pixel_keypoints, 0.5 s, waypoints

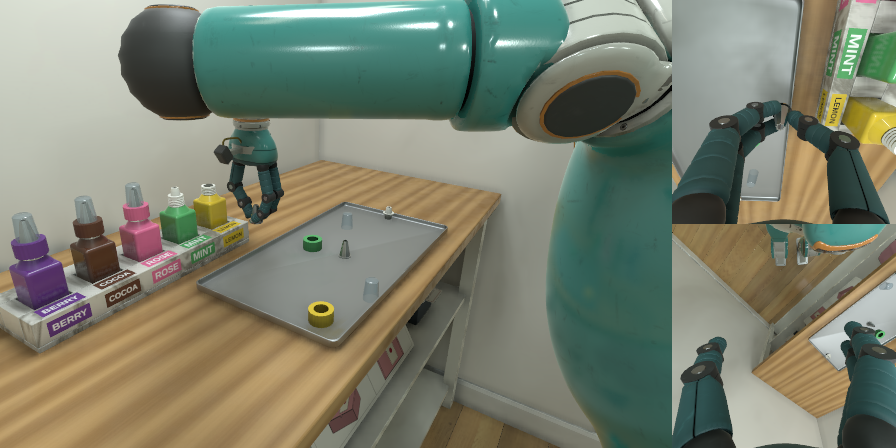R 414 -253 655, -3 92 39, -95 9 -30, 126, tips 0 -75 146, 12 74 147, -12 74 147. L -143 -22 738, -4 92 39, -87 -23 45, 6, tips 0 12 145, 12 -11 146, -12 -11 147. Base. Camera 1170, 3 -92 -39

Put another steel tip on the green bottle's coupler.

R784134500 L354316468356422468364425471t500492497i500506498m500506498
